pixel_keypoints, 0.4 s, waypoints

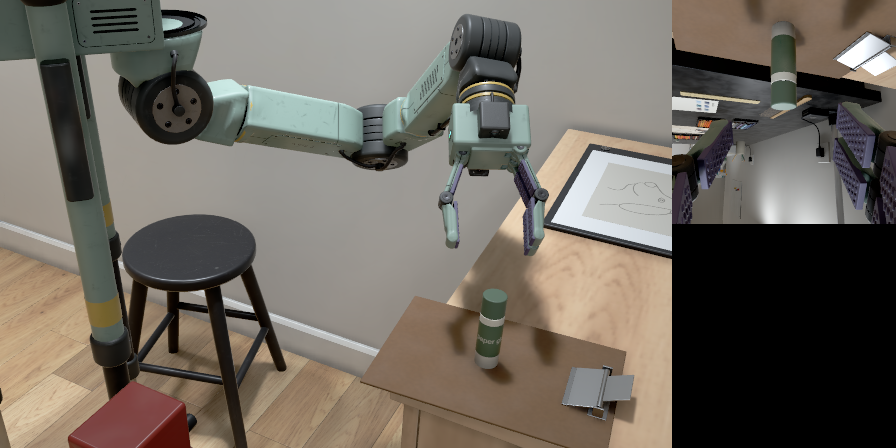R 165 10 780, -5 90 -43, 100 3 -5, 71. Camera 1300, 1 -87 -49

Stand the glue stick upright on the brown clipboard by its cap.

R651303512610439514700443513
